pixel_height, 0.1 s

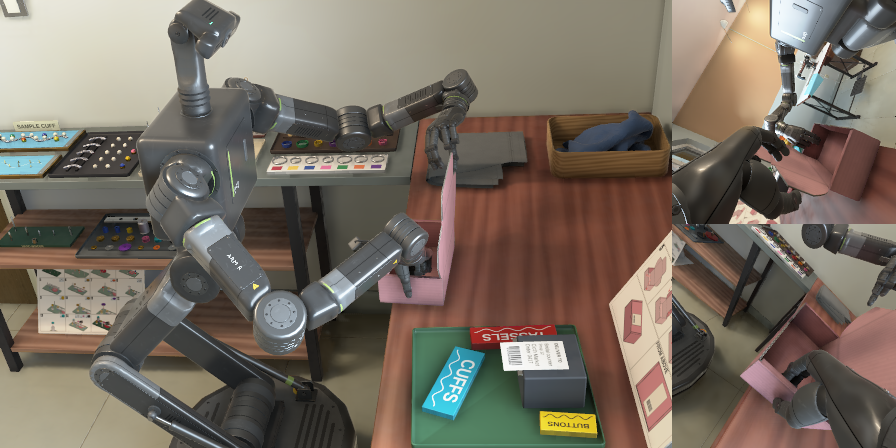R 54 1045 1399, 3 100 -5, 13 5 99, 5, tips 16 37 124, 23 58 124, 6 56 124, -10 43 55, -22 42 51. L 170 889 1669, 8 78 -62, 62 45 64, 50, tips 15 -14 124, 24 -80 126, 7 -80 125, -10 -40 66, -21 -39 60. Base. Camera 1083, -5 52 85, 99 10 0

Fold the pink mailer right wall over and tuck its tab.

R406288038500500500495t499512496i499495498m500495497r500500501l500500500 L443162196500500500501t500499500i500500500m500500500r500500500l500500500 B518504500
